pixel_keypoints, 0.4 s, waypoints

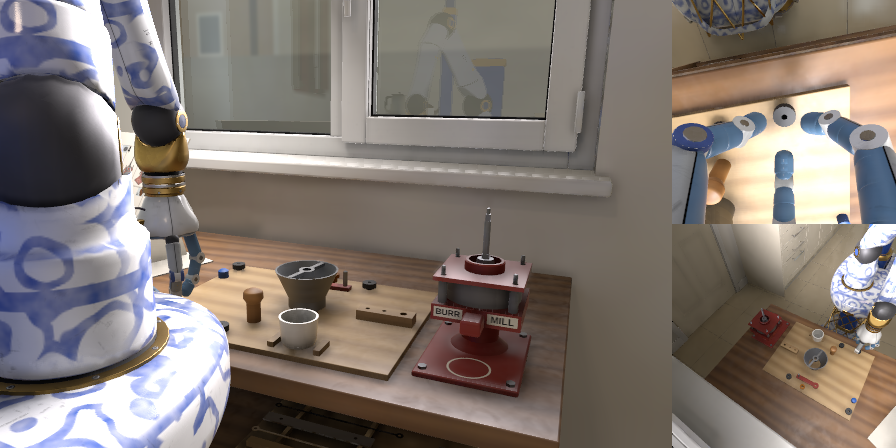R -245 101 827, 0 98 22, -44 -20 87, 35, tips 0 -26 147, 22 13 147, -22 13 146. Camera 352, 0 -97 -23

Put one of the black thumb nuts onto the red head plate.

R332521512341646510334626514t500500500i500500500m500500500
